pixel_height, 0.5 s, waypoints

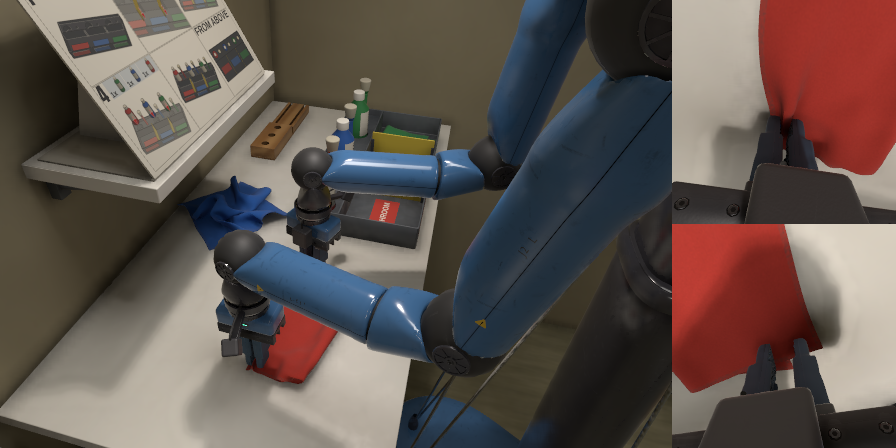R -25 676 731, 1 100 -1, -83 1 56, 20. L -113 688 515, 3 100 -1, 95 -3 -31, 9. Base. Camera 704, 2 62 79, 100 -3 0

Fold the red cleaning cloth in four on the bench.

R309262033501540501504 L257356012499500500499 B500500500
